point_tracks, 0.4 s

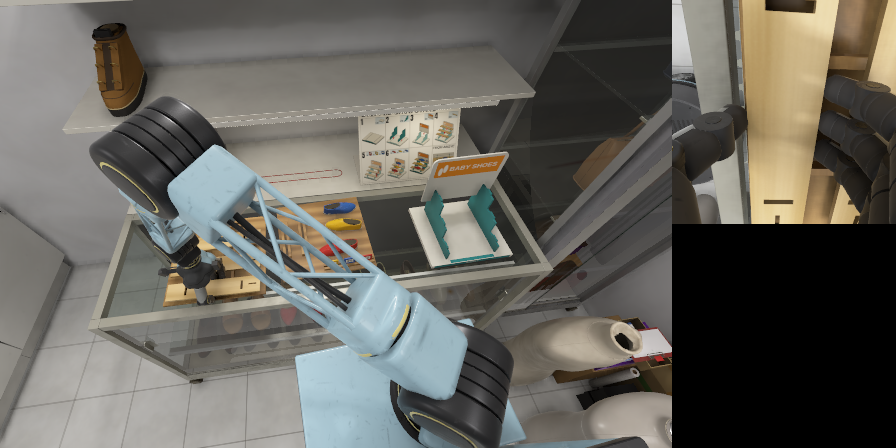R -408 205 1014, -1 58 82, -13 -81 57, 56, tips 0 -41 176, 30 38 178, 0 38 178, -30 38 178. Base. Head -12 53. Camera 1870, 0 -60 -80
0: (197.1, 269.2, 0.916)
1: (208.9, 296.9, 0.992)
2: (211.3, 275.4, 1.035)
3: (0.000, -0.041, 0.176)
4: (0.030, 0.038, 0.178)
5: (0.000, 0.038, 0.178)
6: (-0.030, 0.038, 0.178)
base: (0.000, 0.000, 0.000)
head: (-0.205, 0.930)

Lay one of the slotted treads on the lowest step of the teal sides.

0: (197.1, 269.2, 0.916)
1: (209.2, 294.1, 0.997)
2: (211.0, 277.9, 1.030)
3: (0.000, -0.012, 0.167)
4: (0.030, 0.023, 0.175)
5: (0.000, 0.023, 0.175)
6: (-0.030, 0.023, 0.175)
